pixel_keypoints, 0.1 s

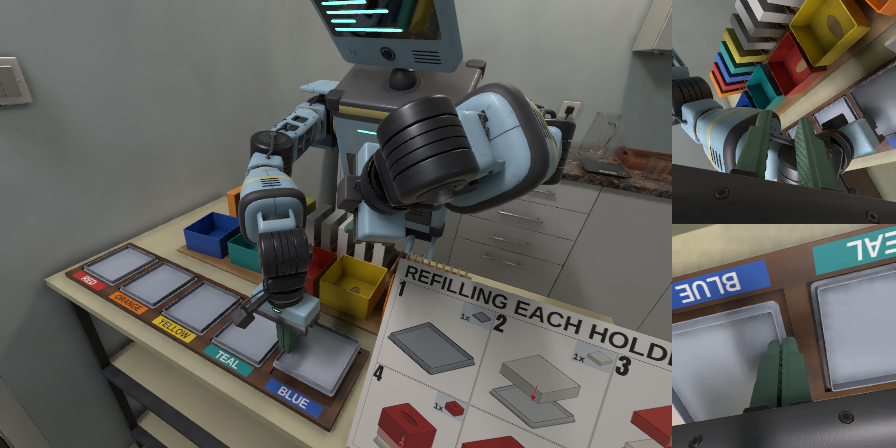R -91 225 594, -4 87 49, -88 -26 39, 1. L 25 -10 467, -25 25 94, -2 97 -26, 22. Base. Camera 1339, 5 -87 -49

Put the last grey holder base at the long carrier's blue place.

R447607505453682506447677502 L548445510516508507517467508 B500500500
